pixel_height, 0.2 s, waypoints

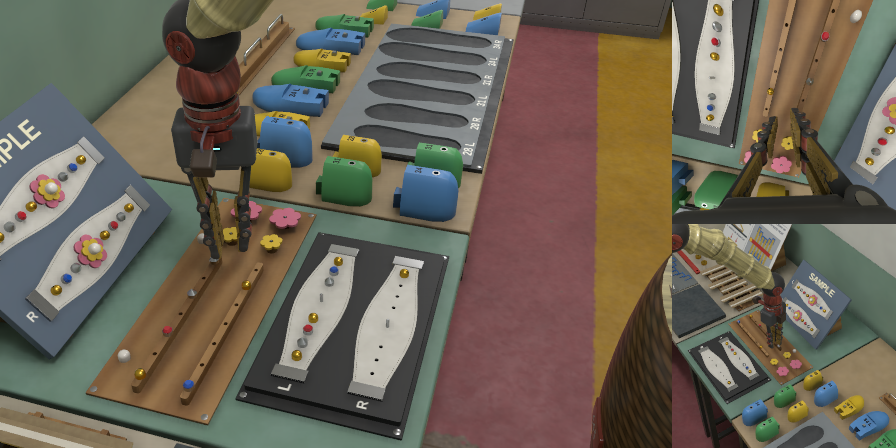R -139 588 727, 1 100 0, -100 1 -3, 21. Camera 651, 0 62 79, 100 0 0

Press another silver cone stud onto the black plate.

R214237057500500501500
